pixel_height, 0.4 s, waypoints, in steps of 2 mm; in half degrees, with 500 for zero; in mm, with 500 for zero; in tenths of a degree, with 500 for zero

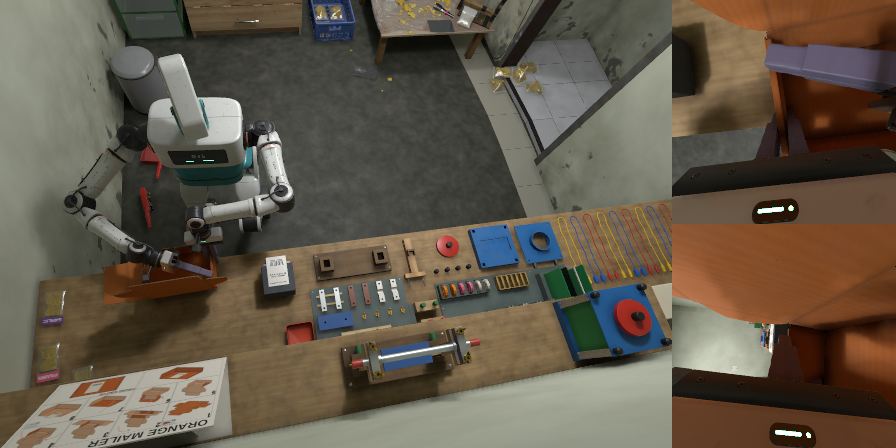R -316 1475 386, 95 22 -22, -22 97 4, 0. L -320 1540 463, 10 96 -28, -98 4 -19, 13. Base. Camera 2326, 10 92 38, 99 -10 0

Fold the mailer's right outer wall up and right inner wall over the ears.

R209275413504500508500 L212259392499500501499 B500500500
